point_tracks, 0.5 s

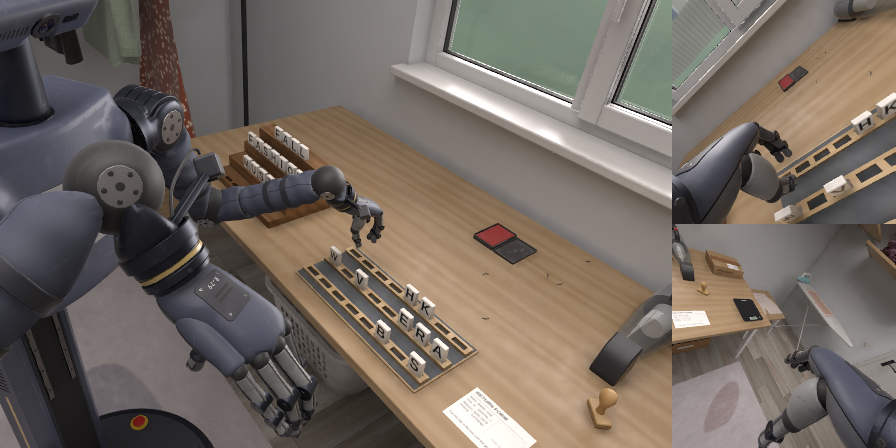R -83 151 508, -7 81 58, 93 27 -26, 96, tips 15 -12 123, 21 106 124, 4 106 125, -13 107 122, -28 104 102. L 71 38 1290, -3 79 61, -80 35 -49, 25, tips 14 -27 125, 23 -67 126, 6 -67 126, -10 -40 66, -22 -39 59. Base. Camera 1646, 8 -81 -58
0: (245.3, 287.1, 0.439)
1: (195.9, 360.3, 0.523)
2: (303.4, 402.1, 0.493)
3: (0.015, -0.012, 0.123)
4: (0.021, 0.106, 0.124)
5: (0.004, 0.106, 0.125)
6: (-0.013, 0.107, 0.122)
7: (-0.028, 0.104, 0.102)
10: (367.6, 197.9, 1.217)
11: (357.2, 241.8, 1.279)
12: (371.6, 235.1, 1.301)
13: (0.014, -0.027, 0.125)
14: (0.023, -0.067, 0.126)
15: (0.006, -0.067, 0.126)
16: (-0.010, -0.040, 0.066)
17: (-0.022, -0.039, 0.059)
base: (0.000, 0.000, 0.000)

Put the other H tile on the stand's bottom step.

0: (244.9, 287.1, 0.439)
1: (195.5, 360.2, 0.523)
2: (303.1, 402.0, 0.493)
10: (409.6, 224.3, 1.162)
11: (397.2, 268.9, 1.225)
12: (411.6, 261.3, 1.246)
13: (0.015, -0.028, 0.125)
